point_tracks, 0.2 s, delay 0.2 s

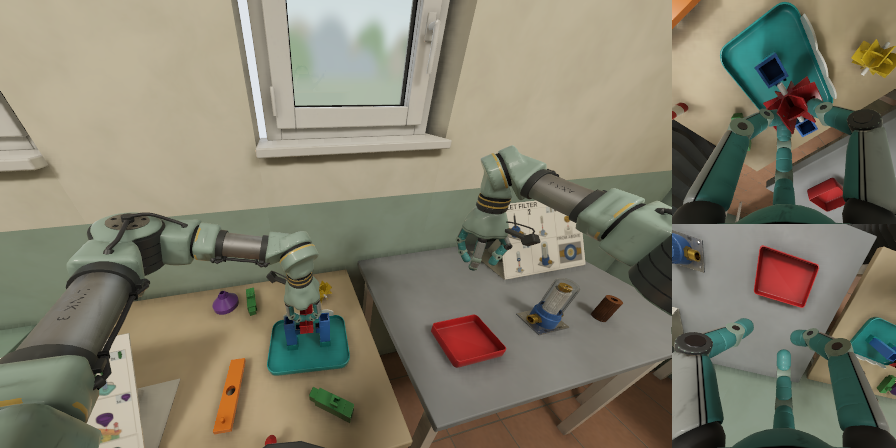R 353 95 574, 5 87 50, -100 3 5, 38, tips 0 -47 146, 15 9 147, -15 8 147. L -84 251 616, 0 81 59, -10 -58 81, 19, tips 0 37 146, 6 -4 147, -7 -4 146. Base. Head 12 30. Camera 687, 0 -87 -50
0: (486.0, 218.9, 0.514)
1: (484.5, 259.7, 0.572)
2: (461.1, 260.2, 0.575)
3: (0.000, -0.047, 0.146)
4: (0.015, 0.009, 0.147)
5: (-0.015, 0.008, 0.147)
10: (300.5, 286.1, 0.546)
11: (304.6, 307.9, 0.632)
12: (304.4, 320.9, 0.601)
13: (0.000, 0.037, 0.146)
14: (0.006, -0.004, 0.147)
15: (-0.007, -0.004, 0.146)
base: (0.000, 0.000, 0.000)
head: (0.201, 0.518)

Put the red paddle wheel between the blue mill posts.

0: (486.1, 218.9, 0.514)
1: (484.6, 259.7, 0.572)
2: (461.1, 260.2, 0.575)
10: (301.6, 294.5, 0.560)
11: (305.4, 317.0, 0.641)
12: (305.3, 325.1, 0.621)
13: (0.000, 0.022, 0.142)
14: (-0.007, 0.007, 0.137)
15: (0.007, 0.007, 0.136)
head: (0.203, 0.518)
